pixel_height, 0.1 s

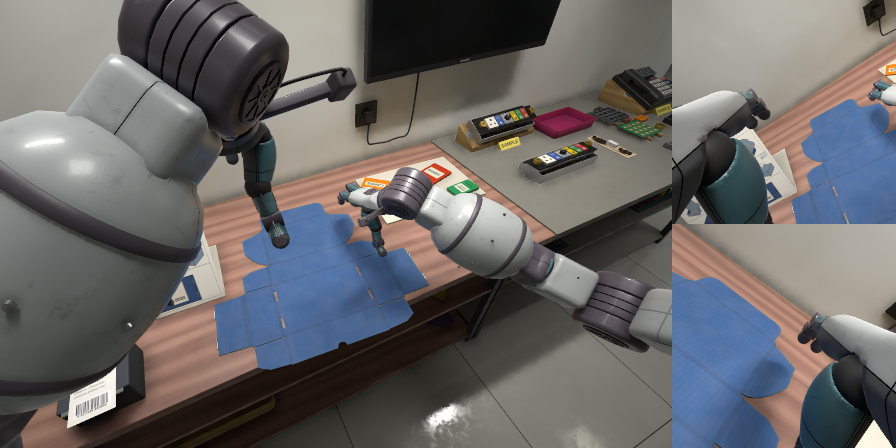R 46 629 636, -5 99 10, -45 -11 89, 119, tips 22 -45 130, 30 160 130, 6 160 131. L -118 292 358, 0 100 0, 41 0 -91, 119, tips 21 45 130, 30 -160 131, 6 -160 131. Base. Camera 697, -3 69 72, 100 4 0

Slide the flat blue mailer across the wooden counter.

R360228067t500501501i500499501m500499501 L257209371501502501500t500499500i500501501m500500501 B500500500
